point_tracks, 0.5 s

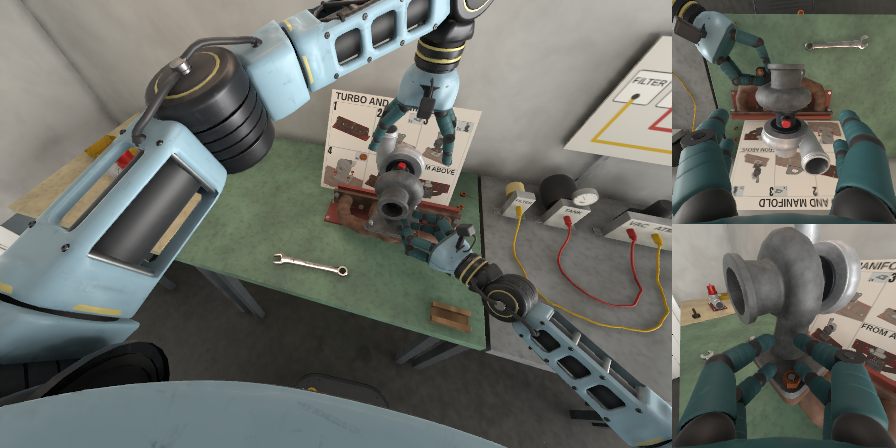R 168 4 560, -58 -55 61, 81 -47 34, 19, tips 19 -18 131, 19 17 131, -19 19 132, -19 -16 131. L 137 -145 456, 0 57 82, -96 -24 17, 112, tips 19 66 131, 19 -66 131, -19 -66 131, -19 66 131. Base. Head 11 54. Camera 633, 0 -58 -81
0: (456.8, 258.6, 0.487)
1: (403.9, 228.8, 0.553)
2: (416.1, 220.6, 0.566)
3: (0.019, -0.018, 0.131)
4: (0.019, 0.017, 0.131)
5: (-0.019, 0.019, 0.132)
6: (-0.019, -0.016, 0.131)
10: (431.1, 73.3, 0.358)
11: (374.8, 136.8, 0.467)
12: (447.5, 150.3, 0.445)
13: (0.019, 0.066, 0.131)
14: (0.019, -0.066, 0.131)
15: (-0.019, -0.066, 0.131)
16: (-0.019, 0.066, 0.131)
base: (0.000, 0.000, 0.000)
head: (0.200, 0.943)

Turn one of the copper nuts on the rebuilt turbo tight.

0: (460.9, 267.9, 0.475)
1: (406.4, 236.3, 0.542)
2: (418.9, 227.8, 0.555)
4: (0.019, 0.018, 0.131)
5: (-0.019, 0.014, 0.130)
6: (-0.019, -0.017, 0.131)
10: (430.6, 73.1, 0.357)
11: (374.4, 136.7, 0.466)
12: (447.2, 150.1, 0.444)
15: (-0.019, -0.067, 0.131)
16: (-0.019, 0.067, 0.131)
